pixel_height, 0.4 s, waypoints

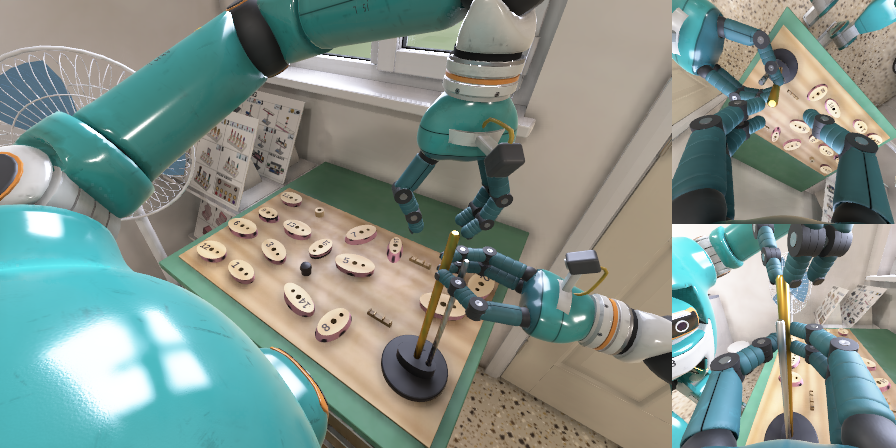R 144 294 264, -89 0 46, 46 0 89, 5, tips 0 -10 144, 12 13 147, -12 13 146. L 125 223 282, 1 100 1, -100 1 -1, 42, tips 0 30 146, 12 -29 147, -12 -29 147. Base. Camera 564, -1 63 78, 100 1 0

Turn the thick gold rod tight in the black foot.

R447274267500533500495t500521489i500477490m500480491 L390222300502429501516t500508500i500491500m500492500 B500500500
